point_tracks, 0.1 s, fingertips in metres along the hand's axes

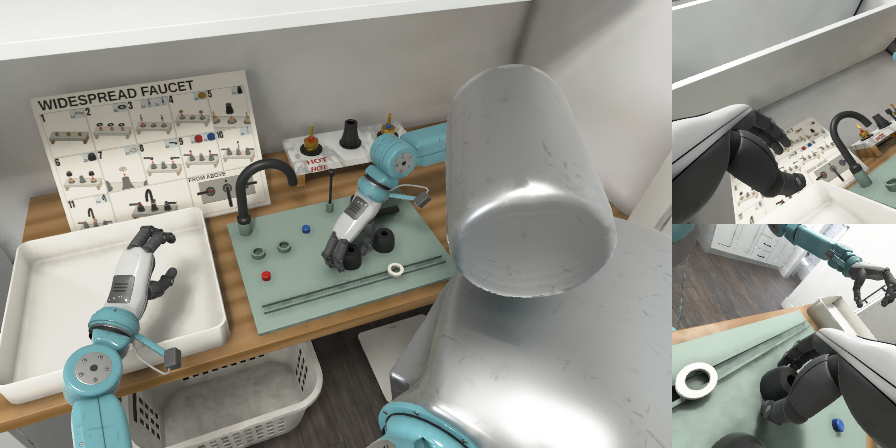R 31 67 924, -1 72 69, -78 42 -46, 49, tips 15 15 124, 21 79 125, 4 80 125. L -275 54 751, 14 -20 97, 7 98 20, 40, tips 15 -19 124, 21 -75 125, 4 -74 125. Base. Camera 709, 2 -73 -69
0: (352.9, 212.4, 0.841)
1: (363.3, 248.6, 0.940)
2: (337.1, 264.4, 0.908)
3 thumb: (0.015, 0.015, 0.124)
4 index: (0.021, 0.079, 0.125)
5 middle: (0.004, 0.080, 0.125)
10: (124.2, 279.4, 0.635)
11: (169.9, 273.3, 0.757)
12: (164.9, 238.0, 0.745)
13 thumb: (0.015, -0.019, 0.124)
14 index: (0.021, -0.075, 0.125)
15 middle: (0.004, -0.074, 0.125)
base: (0.000, 0.000, 0.000)

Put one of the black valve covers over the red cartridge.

0: (352.9, 212.3, 0.841)
1: (361.8, 249.5, 0.938)
2: (338.7, 263.4, 0.909)
3 thumb: (0.015, 0.019, 0.124)
4 index: (0.021, 0.074, 0.125)
5 middle: (0.004, 0.075, 0.125)
10: (124.4, 279.4, 0.635)
11: (170.1, 273.4, 0.757)
12: (165.0, 237.9, 0.745)
13 thumb: (0.014, -0.019, 0.124)
15 middle: (0.004, -0.075, 0.125)
